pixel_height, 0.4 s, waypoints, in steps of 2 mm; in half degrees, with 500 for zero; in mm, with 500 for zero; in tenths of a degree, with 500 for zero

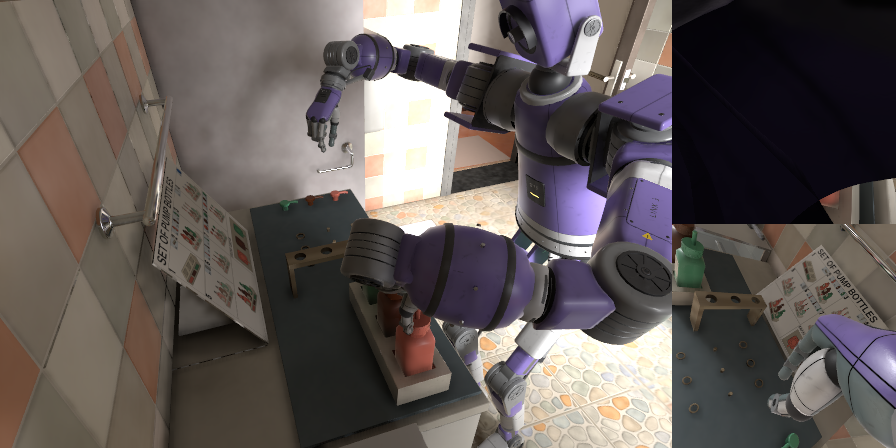R -44 431 973, 0 100 0, -55 0 -83, 10, tips 15 29 124, 15 65 125, 6 43 74, -10 40 65. L 107 505 451, 0 100 0, -62 0 -78, 36, tips 15 -20 124, 24 -70 126, 7 -71 125, -10 -42 56. Base. Camera 1497, -3 57 82, 100 5 0

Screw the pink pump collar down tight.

R326144533500500500501t500500500i500500500m500500500r500500500 L416315496500500500501t500501500i500499500m500499500r500501500 B500500500
